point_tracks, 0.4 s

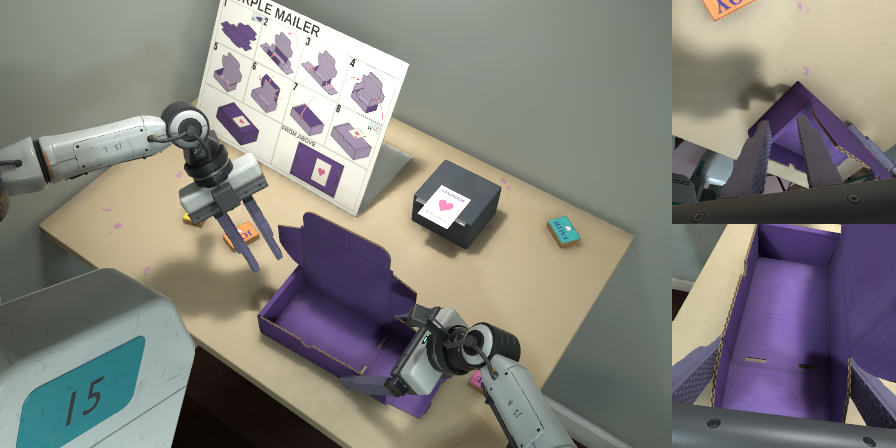R 56 204 1200, -58 14 80, 54 -67 51, 120. L -117 54 1222, 41 77 49, 88 -47 1, 31. Base. Camera 1087, -1 -62 -78
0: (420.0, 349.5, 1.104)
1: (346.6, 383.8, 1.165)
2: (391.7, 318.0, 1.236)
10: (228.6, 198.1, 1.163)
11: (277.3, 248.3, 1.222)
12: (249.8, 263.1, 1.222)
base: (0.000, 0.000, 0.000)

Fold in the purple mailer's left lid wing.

0: (420.3, 349.6, 1.105)
1: (347.7, 382.5, 1.167)
2: (391.2, 319.2, 1.236)
10: (218.5, 181.8, 1.214)
11: (276.2, 225.3, 1.260)
12: (251.7, 249.0, 1.236)
